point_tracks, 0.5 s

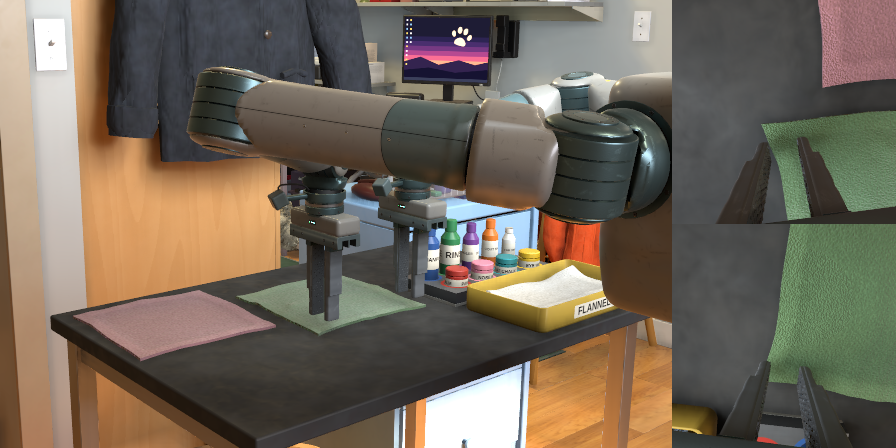R 132 114 1667, -1 97 22, -62 -18 76, 31. L -20 142 1541, -1 98 22, -62 -18 77, 31. Base. Camera 1274, 1 -98 -22
0: (410.5, 221.2, 1.641)
1: (418.2, 289.8, 1.648)
2: (398.9, 283.2, 1.687)
10: (323.3, 238.3, 1.515)
11: (313.7, 305.0, 1.560)
12: (332.3, 312.6, 1.522)
base: (0.000, 0.000, 0.000)

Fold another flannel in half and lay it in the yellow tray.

0: (379.1, 208.0, 1.701)
1: (391.4, 275.4, 1.700)
2: (365.4, 267.4, 1.754)
10: (294.9, 223.2, 1.579)
11: (282.8, 286.5, 1.632)
12: (308.1, 295.9, 1.577)
